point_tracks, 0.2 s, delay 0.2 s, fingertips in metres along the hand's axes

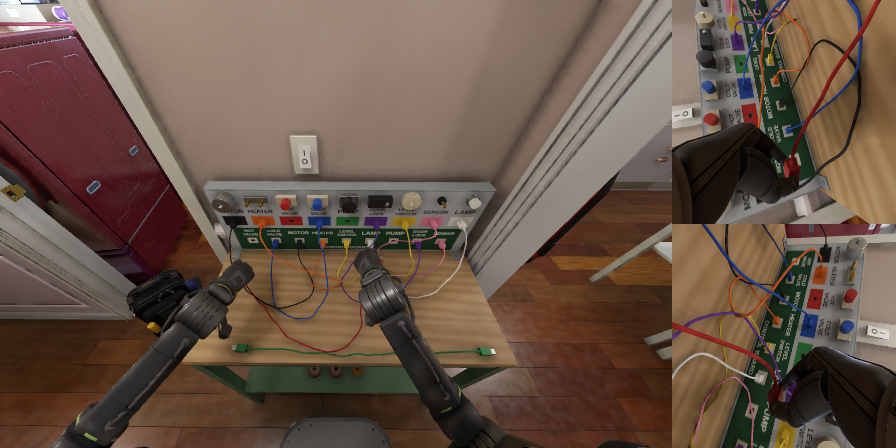R 109 109 616, 55 4 83, -71 -50 49, 6, tips 13 27 104, 13 52 105, 6 37 53, -9 35 47, -18 35 42. L -276 141 628, -54 3 84, -72 50 -48, 5, tips 13 -27 104, 13 -53 105, 6 -38 53, -8 -35 47, -18 -35 43. Base. Head 0 45. Camera 1462, 0 -71 -71
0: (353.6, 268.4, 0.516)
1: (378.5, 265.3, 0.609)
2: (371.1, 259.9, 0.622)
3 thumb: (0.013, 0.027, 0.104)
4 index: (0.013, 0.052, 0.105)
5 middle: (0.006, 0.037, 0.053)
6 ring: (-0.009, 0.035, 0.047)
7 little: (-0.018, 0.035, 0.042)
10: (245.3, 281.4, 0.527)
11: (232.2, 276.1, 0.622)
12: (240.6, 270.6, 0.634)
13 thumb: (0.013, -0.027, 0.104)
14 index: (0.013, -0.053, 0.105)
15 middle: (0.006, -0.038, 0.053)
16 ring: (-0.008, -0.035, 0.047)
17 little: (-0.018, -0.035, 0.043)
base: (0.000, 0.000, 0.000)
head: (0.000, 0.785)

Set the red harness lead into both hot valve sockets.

0: (315.2, 261.4, 0.517)
1: (336.6, 252.6, 0.627)
2: (330.3, 250.0, 0.633)
3 thumb: (0.014, 0.039, 0.100)
4 index: (0.015, 0.042, 0.102)
6 ring: (-0.009, 0.036, 0.046)
7 little: (-0.018, 0.035, 0.043)
10: (241.0, 267.2, 0.559)
11: (239.8, 258.0, 0.669)
12: (246.6, 255.6, 0.675)
13 thumb: (0.014, -0.038, 0.100)
14 index: (0.015, -0.040, 0.101)
16 ring: (-0.009, -0.035, 0.048)
head: (0.002, 0.787)
